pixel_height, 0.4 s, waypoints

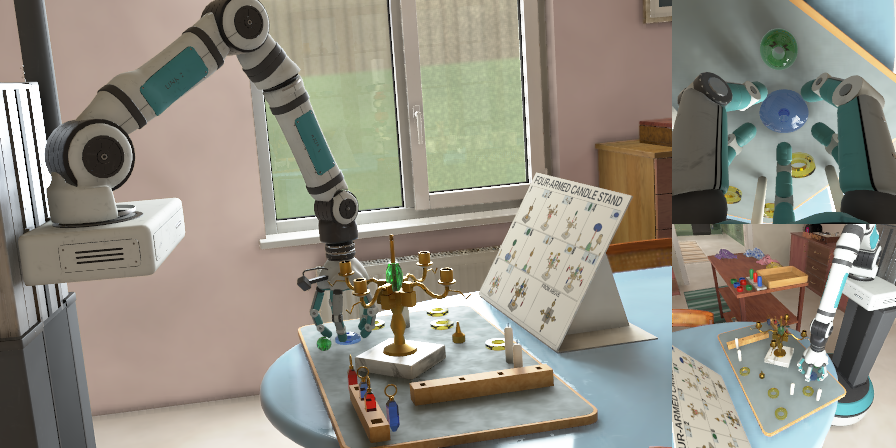R -21 504 1647, 0 100 0, 25 0 97, 62, tips 0 -39 147, 37 -12 147, 23 31 147, -23 32 147, -37 -12 147. Base. Camera 543, -2 17 99, 100 9 0

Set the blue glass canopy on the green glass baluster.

R347334026500500500501t500500500i500500500m500500500r500500500l500500500 B500500500
